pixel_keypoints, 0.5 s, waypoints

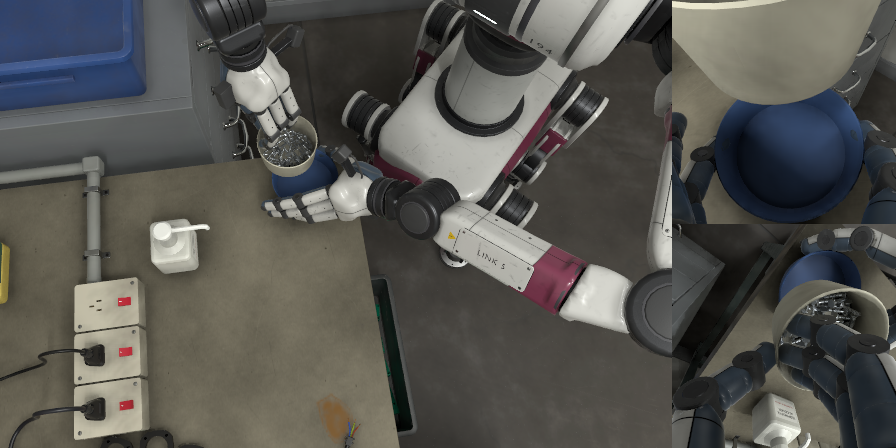R -103 -147 853, 9 46 88, 77 53 -35, 0, tips 0 -13 144, 23 9 146, 0 2 144, -23 12 147. L -51 -76 933, -77 -23 59, 55 -72 43, 125, tips 0 62 147, 23 -87 140, 0 -81 144, -23 -52 151. Camera 1640, 2 -33 -94

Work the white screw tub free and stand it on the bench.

R406257485420338487430348487t500527485i500483492m500490495r500481491 L526452500491390497444471504t500495501i500500500m500501500r500510500
